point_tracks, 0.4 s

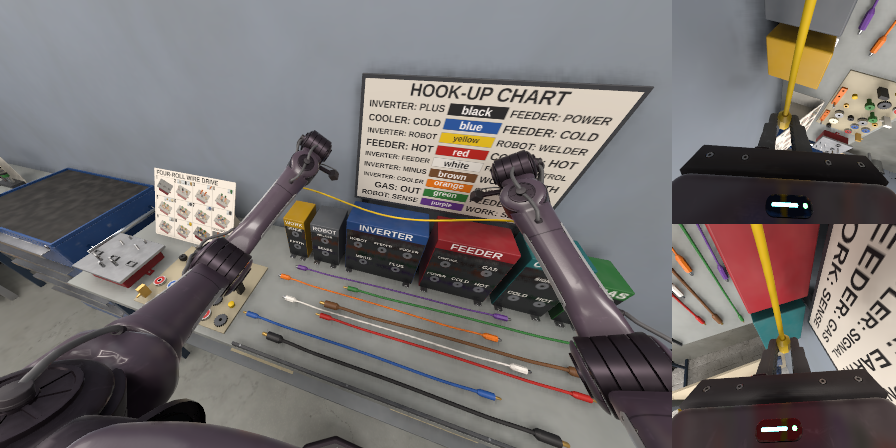R 511 -4 589, 65 53 55, 27 -83 49, 18. L -145 -131 755, -45 33 83, -29 83 -48, 18. Base. Camera 1608, 0 -75 -66
0: (520.6, 194.1, 0.523)
1: (530.5, 227.4, 0.580)
2: (528.3, 215.6, 0.598)
10: (303.9, 165.0, 0.656)
11: (289.8, 188.4, 0.746)
12: (294.1, 180.2, 0.765)
base: (0.000, 0.000, 0.000)

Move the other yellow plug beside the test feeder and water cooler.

0: (510.6, 203.0, 0.550)
1: (523.1, 233.2, 0.604)
2: (521.8, 227.2, 0.615)
10: (305.3, 176.1, 0.688)
11: (292.6, 197.5, 0.779)
12: (294.8, 193.4, 0.790)
